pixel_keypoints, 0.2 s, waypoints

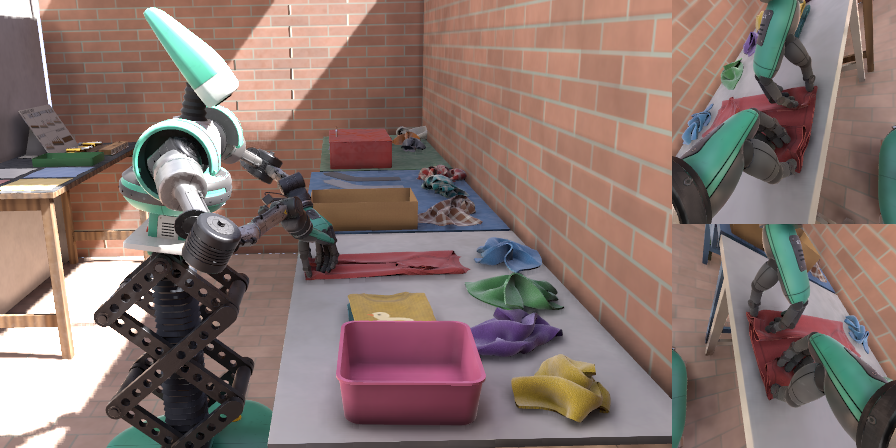R -55 120 1751, 5 95 29, 64 -26 73, 27, tips 15 24 125, 21 67 126, 4 66 126, -13 69 121, -28 69 109. L -61 93 1857, 4 97 24, -67 -16 73, 27, tips 15 -25 124, 21 -67 126, 4 -67 125, -12 -67 122, -28 -69 109. Base. Camera 600, -2 -96 -27

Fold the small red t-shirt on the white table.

R476503500474571503483564498t501507500i500493500m500494500r500496500l500494500 L475487500473548498482552502t500497500i500506500m500505500r500506500l500505500 B500500500
